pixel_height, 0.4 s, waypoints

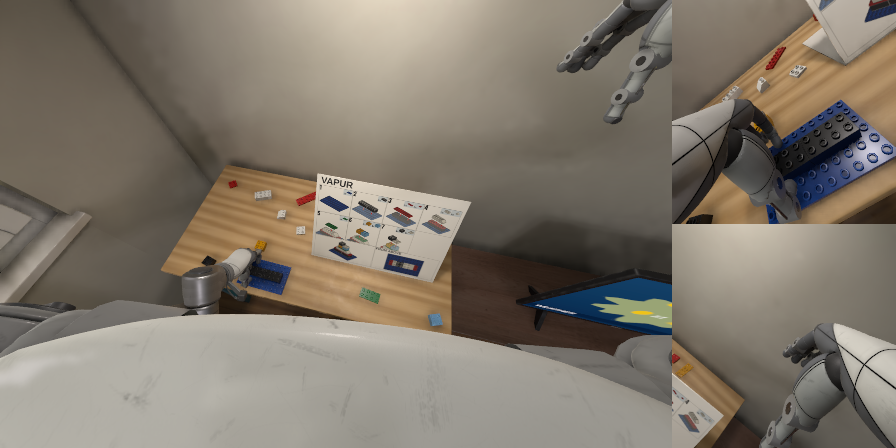R 360 190 327, 1 100 -1, 10 1 100, 104, tips 9 -10 133, 25 112 135, 7 113 135, -11 113 131. L -275 748 229, 1 100 -2, -25 -1 -97, 29, tips 14 -18 122, 17 -81 123, 7 -46 75, -11 -44 67. Base. Head 6 60. Camera 765, 0 88 48, 100 0 0

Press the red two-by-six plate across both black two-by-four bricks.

R589084574 L253265042500500500499t500498500i500500500m500499504r500501505 B500500500
